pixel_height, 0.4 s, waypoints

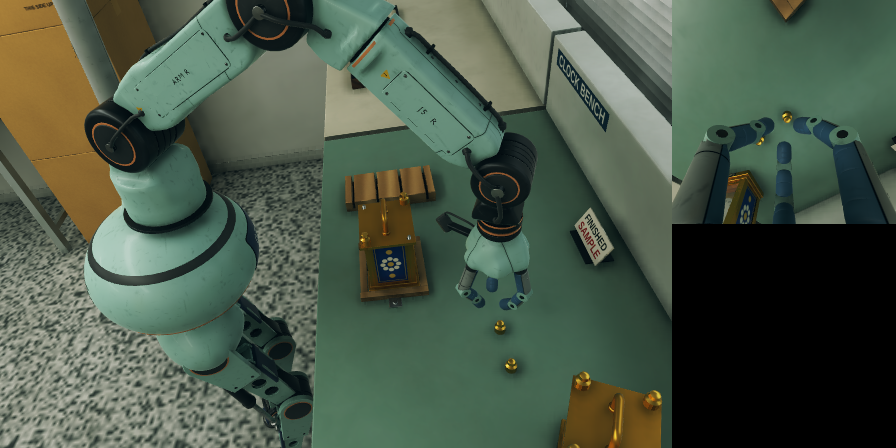R 141 665 522, -2 100 0, 95 2 30, 27, tips 0 -22 146, 18 10 147, -18 11 147. Base. Camera 755, -11 66 74, 99 17 0

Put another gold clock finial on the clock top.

R500316038499482498501t500499500i501501500m500500499 B500500500
